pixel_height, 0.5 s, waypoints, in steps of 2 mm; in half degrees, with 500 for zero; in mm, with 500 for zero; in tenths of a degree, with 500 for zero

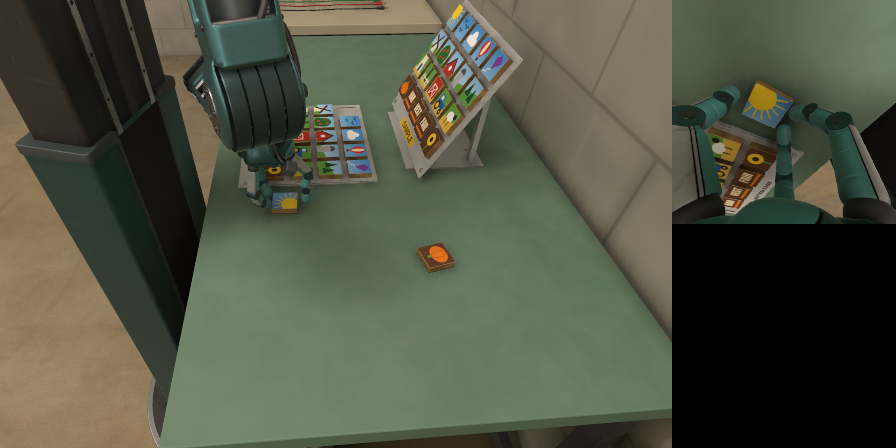R -115 532 628, 0 100 0, -100 0 -4, 49, tips 0 -65 153, 14 8 151, -15 9 152. Base. Camera 1378, 1 69 72, 100 -1 0

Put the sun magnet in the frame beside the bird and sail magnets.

R271198419500500500499t500504501i500500501m500500500 B500500500
